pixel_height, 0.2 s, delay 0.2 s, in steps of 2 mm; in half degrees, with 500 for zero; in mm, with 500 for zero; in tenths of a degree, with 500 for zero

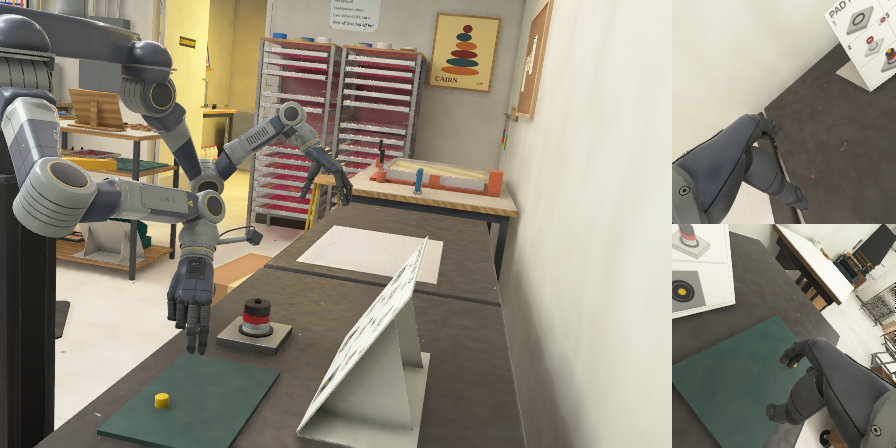R -198 454 1021, 0 100 0, 13 0 -99, 65, tips 15 7 124, 24 86 125, 6 87 125, -10 40 66, -21 39 59. L -2 283 1608, 0 100 0, -96 0 27, 96, tips 15 12 123, 21 -106 124, 4 -106 125, -13 -107 122, -28 -104 102. Base. Camera 1286, 2 21 98, 99 -11 0

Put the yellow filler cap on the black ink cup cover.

R170364407499489500501t500500500i500500500m500500500r500500500l501500500 L323197502500500500500 B500500500
